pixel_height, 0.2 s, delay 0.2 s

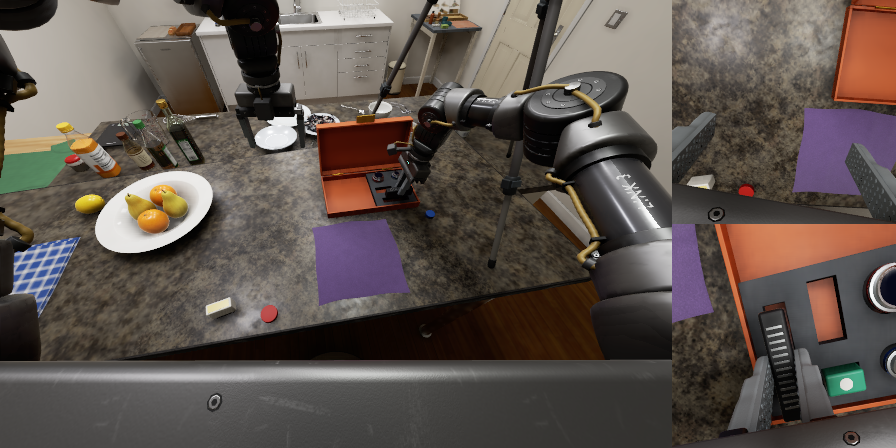R 214 536 533, -20 98 -4, -16 0 99, 19. L -141 320 476, 0 100 0, 100 0 0, 110. Base. Head 0 54. Camera 602, 0 81 59, 100 0 0

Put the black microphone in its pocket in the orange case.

R398190060500500500481 L276141282 B500500500
